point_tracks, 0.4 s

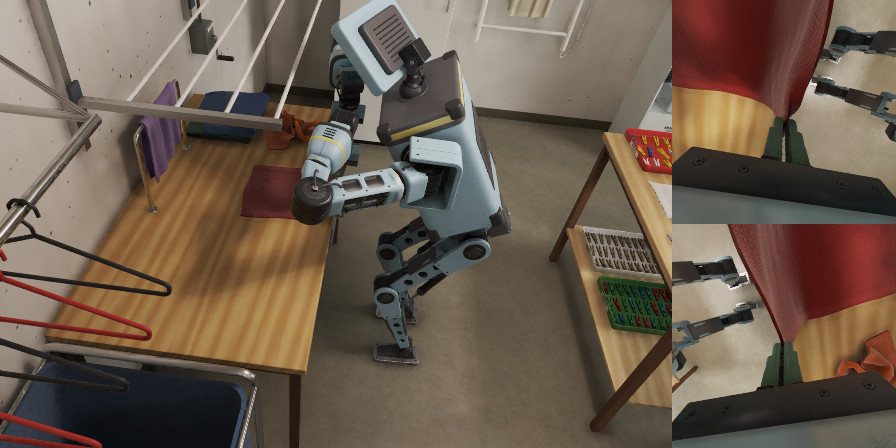R 31 -303 1829, -9 72 69, -99 -15 3, 3. L 6 -143 1667, -9 72 69, 99 14 -2, 6. Base. Camera 1994, 6 -72 -69
0: (347.8, 105.2, 1.746)
1: (347.2, 135.8, 1.829)
2: (340.8, 134.8, 1.830)
10: (340.4, 146.4, 1.585)
11: (340.9, 178.2, 1.667)
12: (332.8, 177.0, 1.667)
base: (0.000, 0.000, 0.000)

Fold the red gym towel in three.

0: (337.1, 110.4, 1.764)
1: (338.9, 140.6, 1.846)
2: (333.1, 140.1, 1.848)
10: (331.2, 155.0, 1.610)
11: (334.6, 185.9, 1.692)
12: (326.1, 185.0, 1.694)
